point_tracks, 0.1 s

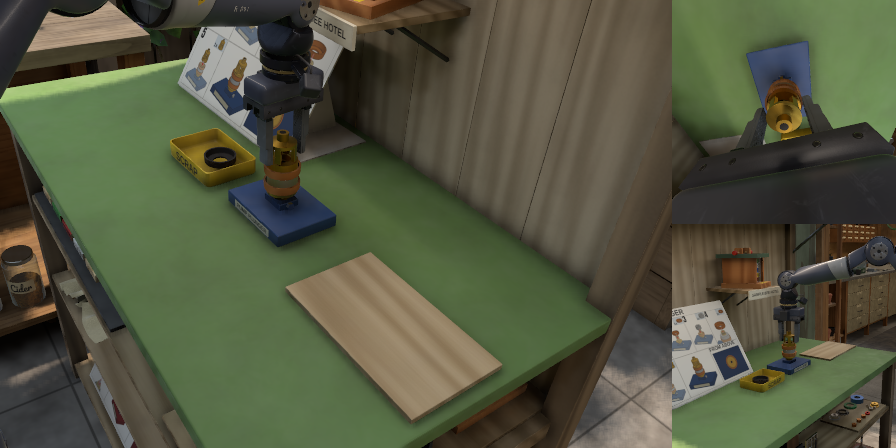R -80 -111 940, -7 81 58, -72 36 -59, 53. Base. Camera 1436, 7 -81 -58
0: (283.8, 72.7, 0.871)
1: (300.1, 142.1, 0.961)
2: (262.8, 156.0, 0.918)
base: (0.000, 0.000, 0.000)

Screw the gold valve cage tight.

0: (283.6, 72.2, 0.870)
1: (291.1, 137.9, 0.968)
2: (272.0, 159.2, 0.911)
